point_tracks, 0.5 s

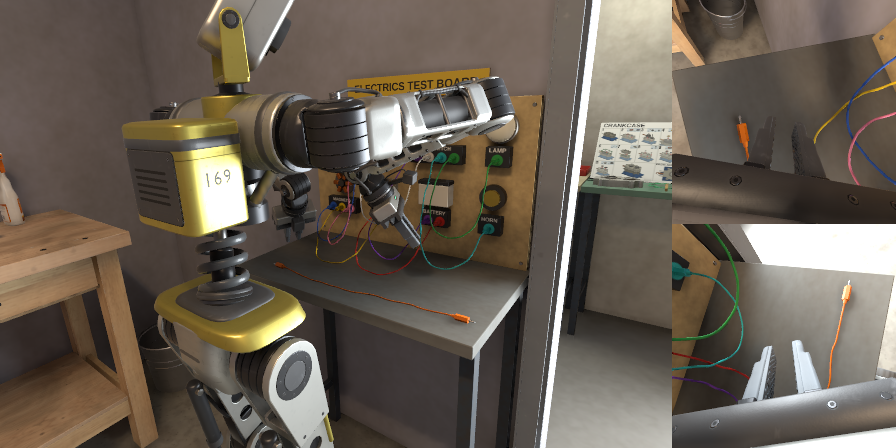R 179 35 950, 61 76 21, -20 41 -89, 21. L -124 34 1183, -11 63 77, 92 -23 32, 21. Base. Camera 461, -5 -95 -29
0: (382.2, 197.6, 0.925)
1: (412.9, 234.2, 0.968)
2: (412.3, 241.9, 0.932)
10: (293.3, 207.5, 1.091)
11: (298.6, 233.2, 1.190)
12: (285.2, 236.6, 1.177)
base: (0.000, 0.000, 0.000)

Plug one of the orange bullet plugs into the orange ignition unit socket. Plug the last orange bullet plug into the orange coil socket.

0: (412.6, 233.0, 0.883)
1: (445.8, 276.3, 0.897)
2: (440.3, 284.2, 0.865)
10: (293.7, 219.1, 1.087)
11: (289.4, 245.7, 1.180)
12: (277.4, 249.7, 1.156)
